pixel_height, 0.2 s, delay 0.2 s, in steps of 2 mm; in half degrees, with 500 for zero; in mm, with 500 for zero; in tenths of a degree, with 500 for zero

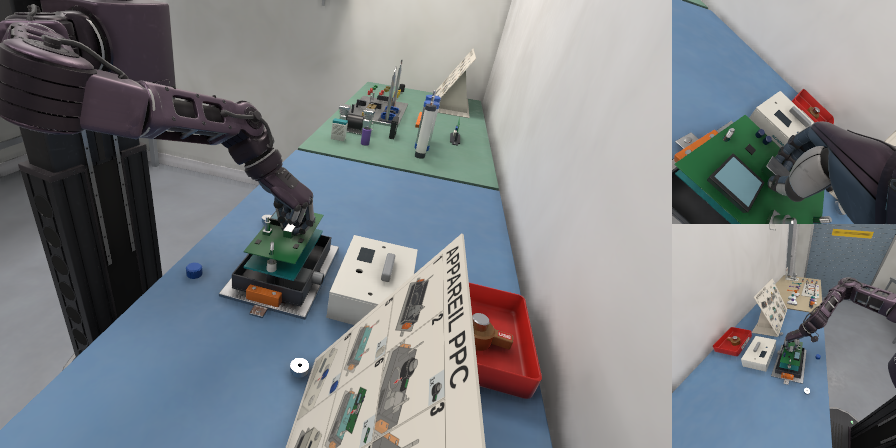R -36 394 650, -1 100 4, 98 2 -20, 11, tips 13 26 105, 19 50 105, 5 49 105, -9 36 47, -18 35 43. Base. Camera 1358, 6 50 86, 99 -11 0

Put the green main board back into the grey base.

R291230477499500501489t501519493i500492498m500490495r500500500l500500500 B500500500
